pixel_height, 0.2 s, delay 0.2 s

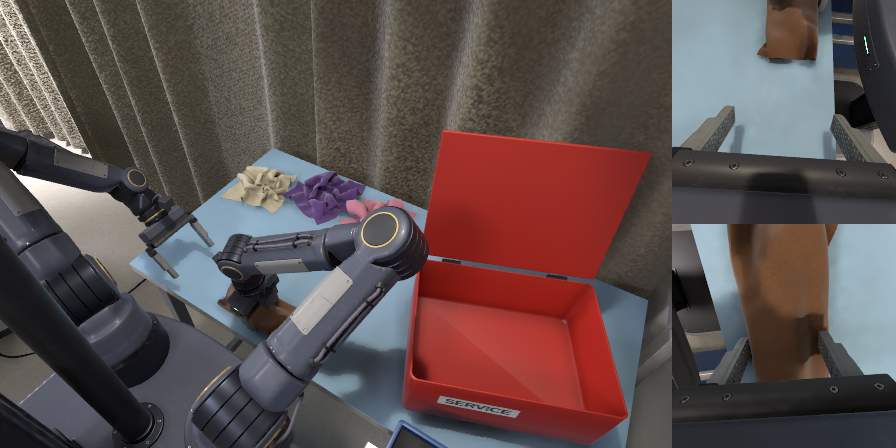R -169 847 542, 6 99 10, 53 -12 84, 75. L -355 814 675, 56 75 -36, -54 0 -84, 108. Base. Camera 868, 0 72 70, 100 0 0

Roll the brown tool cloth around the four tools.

R264308020501500499494 L191257054 B500500500
